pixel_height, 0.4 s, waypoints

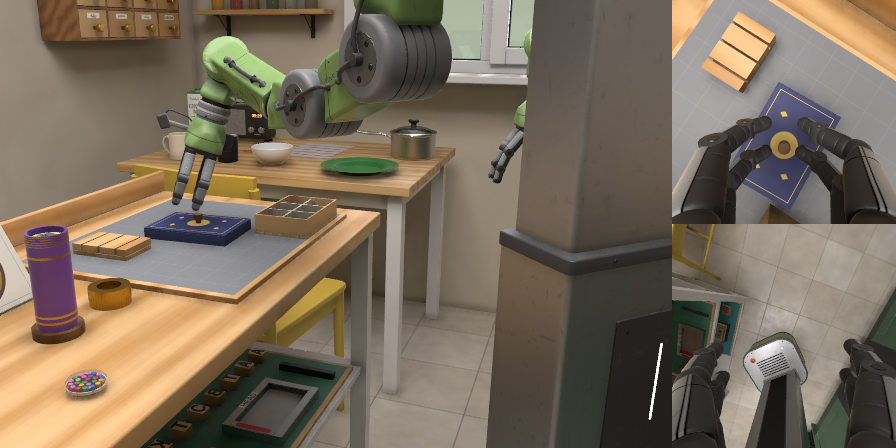R 385 272 1245, -3 100 3, 100 3 0, 126, tips 18 -74 147, 18 74 147, -18 74 147, -18 -74 147. L -273 295 1162, -33 94 -7, -20 0 98, 27, tips 18 22 147, 18 -21 147, -18 -22 147, -18 21 147. Base. Camera 377, 0 29 96, 100 0 0

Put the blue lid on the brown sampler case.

R532174105500500500500 L188211054500500500501t500500500i500499500m500499500r500500500 B500500500
